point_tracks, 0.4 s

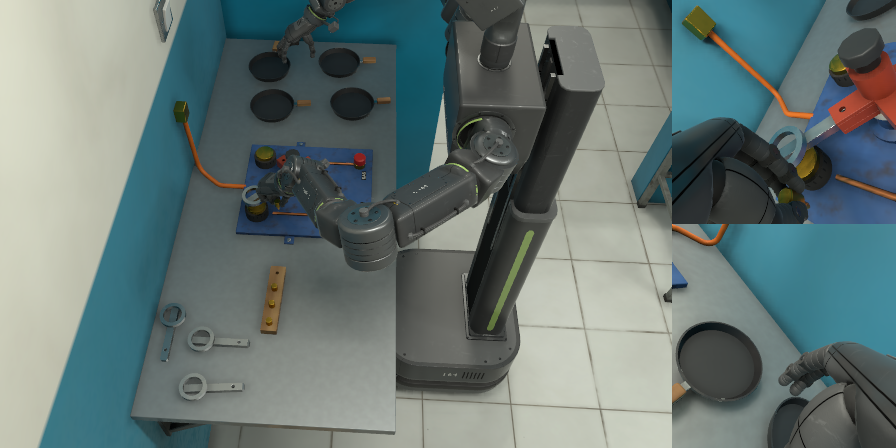R -107 -475 1791, 0 59 80, -98 16 -12, 68, tips 13 -1 105, 20 80 105, 5 80 105, -8 34 55, -18 33 50. L -137 -54 1495, 0 60 80, 80 48 -36, 7, tips 13 -28 104, 20 -45 105, 6 -49 105, -8 -35 48, -18 -35 43. Base. Camera 1279, 0 -59 -81
0: (295.2, 19.0, 1.694)
1: (312.4, 53.2, 1.796)
2: (281.8, 57.2, 1.785)
3: (0.013, -0.001, 0.105)
4: (0.020, 0.080, 0.105)
5: (0.005, 0.080, 0.105)
6: (-0.008, 0.034, 0.055)
7: (-0.018, 0.033, 0.050)
10: (272.5, 166.0, 1.399)
11: (281.1, 202.6, 1.490)
12: (272.5, 197.4, 1.500)
13: (0.013, -0.028, 0.104)
14: (0.020, -0.045, 0.105)
15: (0.006, -0.049, 0.105)
16: (-0.008, -0.035, 0.048)
17: (-0.018, -0.035, 0.043)
base: (0.000, 0.000, 0.000)

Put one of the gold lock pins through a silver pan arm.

0: (295.2, 19.0, 1.695)
1: (312.4, 53.2, 1.797)
2: (281.8, 57.2, 1.786)
3: (0.013, -0.001, 0.104)
5: (0.005, 0.079, 0.105)
7: (-0.017, 0.033, 0.051)
10: (273.8, 126.3, 1.429)
11: (280.5, 164.5, 1.521)
12: (275.5, 159.8, 1.530)
13: (0.014, -0.040, 0.101)
14: (0.019, -0.039, 0.103)
15: (0.005, -0.043, 0.102)
16: (-0.008, -0.035, 0.047)
